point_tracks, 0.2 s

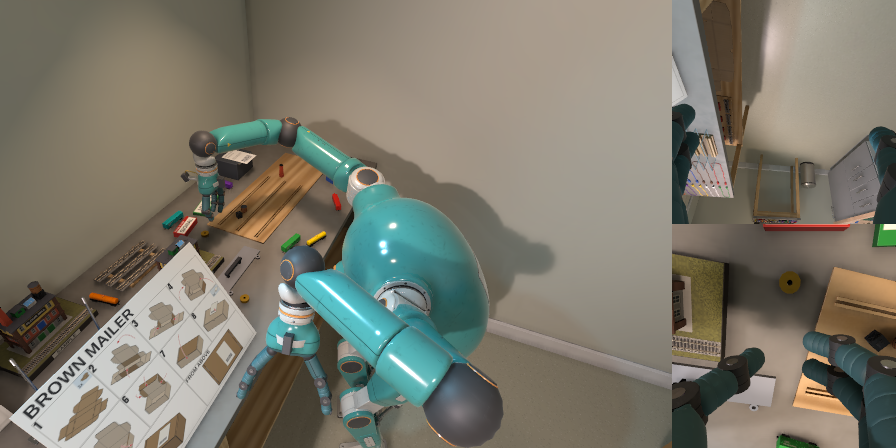R -380 -37 1204, -7 77 63, 12 -62 78, 28, tips 0 -23 146, 12 22 147, -12 21 146. L -88 299 671, -15 97 18, 98 17 -13, 126, tips 0 75 145, 12 -74 147, -12 -74 147. Base. Camera 866, 6 -78 -63
0: (207.7, 178.4, 1.128)
1: (210.0, 215.8, 1.185)
2: (215.6, 206.6, 1.222)
3: (0.000, -0.023, 0.146)
4: (0.012, 0.022, 0.147)
5: (-0.012, 0.021, 0.146)
10: (292.9, 331.4, 0.649)
11: (325.2, 404.9, 0.662)
12: (244.2, 385.8, 0.680)
13: (0.000, 0.075, 0.145)
14: (0.012, -0.074, 0.147)
15: (-0.012, -0.074, 0.147)
base: (0.000, 0.000, 0.000)

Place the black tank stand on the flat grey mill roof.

0: (213.6, 176.9, 1.157)
1: (218.9, 213.5, 1.214)
2: (217.9, 204.6, 1.250)
3: (0.000, -0.024, 0.146)
4: (0.012, 0.023, 0.147)
10: (292.8, 331.5, 0.649)
11: (325.1, 405.0, 0.662)
12: (244.2, 385.9, 0.680)
